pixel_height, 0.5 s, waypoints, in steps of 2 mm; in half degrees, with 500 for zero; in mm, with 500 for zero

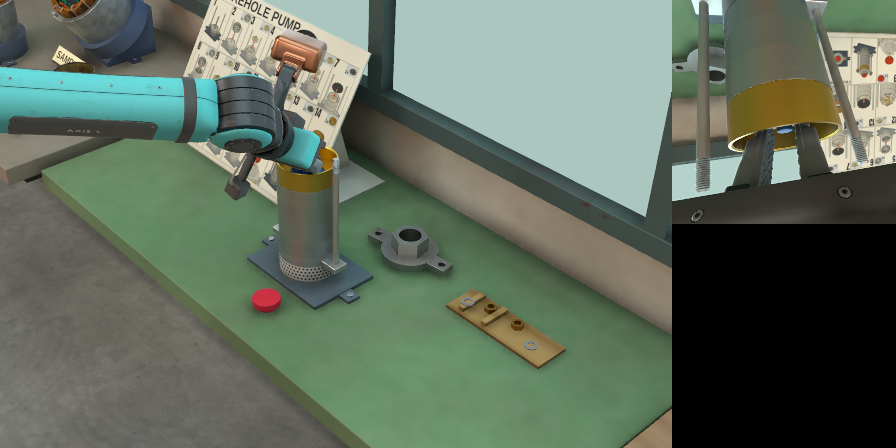R -44 781 1285, 34 71 62, -87 0 49, 20. Camera 1779, 0 57 82, 100 0 0

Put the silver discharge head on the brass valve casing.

R305134523500500500500
